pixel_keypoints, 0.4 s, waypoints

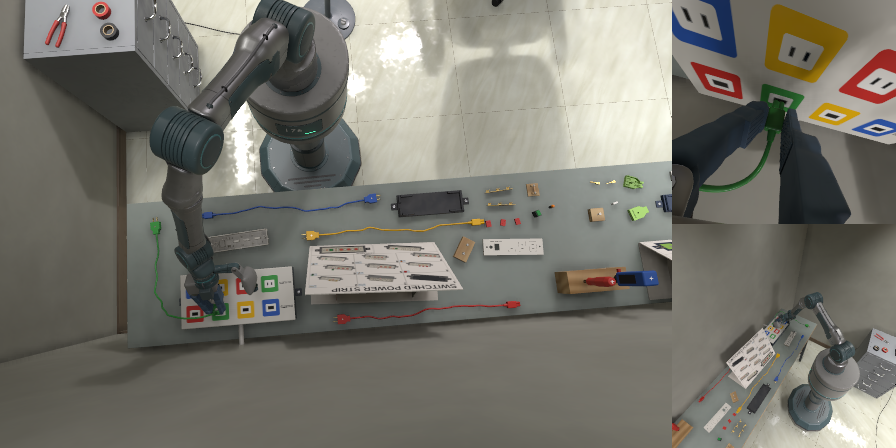R -358 260 1194, 7 75 66, 99 -10 1, 20. Base. Camera 1307, 1 -14 -99

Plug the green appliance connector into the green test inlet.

R373587511380624510390623510
